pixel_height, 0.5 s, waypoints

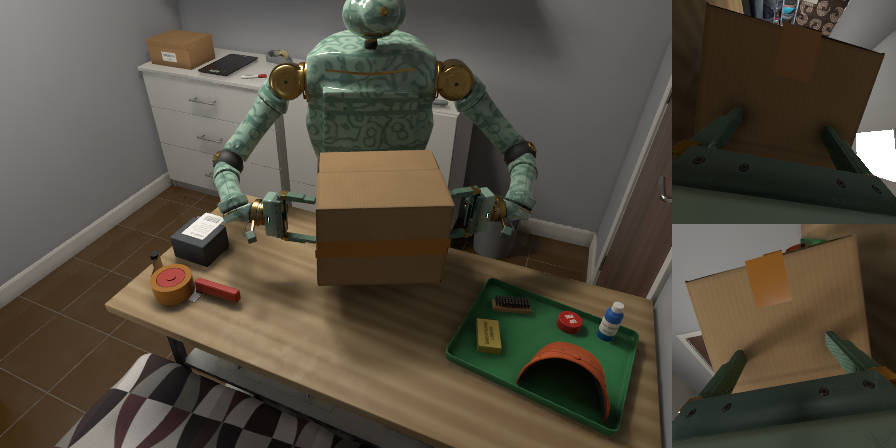R -79 719 988, 97 2 -25, -3 100 -2, 110. L 256 717 994, -97 -3 -24, 3 -100 2, 110. Base. Camera 919, -1 60 80, 100 2 0

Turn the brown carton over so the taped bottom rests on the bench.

R315216196568507494499 L441217192569504495499 B500500500
